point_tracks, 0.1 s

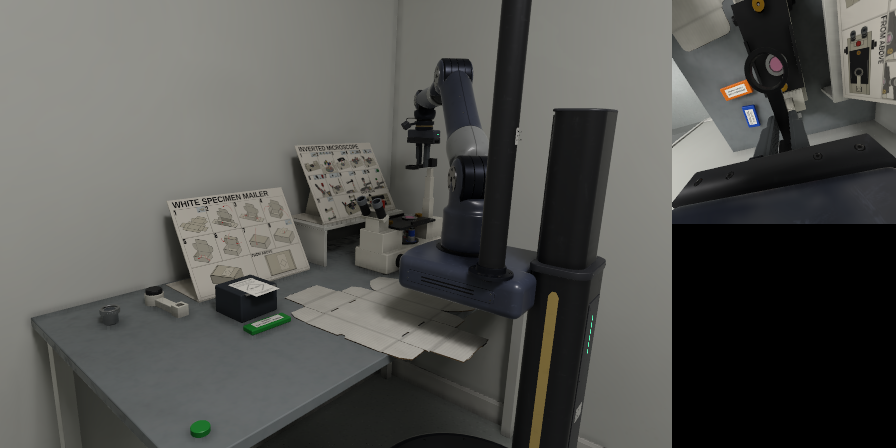R 315 -221 1698, -1 97 23, -74 -16 66, 17. Base. Camera 1265, 2 -97 -22
0: (423.0, 128.9, 1.670)
1: (425.7, 162.9, 1.685)
2: (417.0, 162.1, 1.710)
base: (0.000, 0.000, 0.000)

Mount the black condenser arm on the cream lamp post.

0: (423.2, 131.1, 1.671)
1: (423.9, 164.8, 1.692)
2: (419.2, 164.4, 1.705)
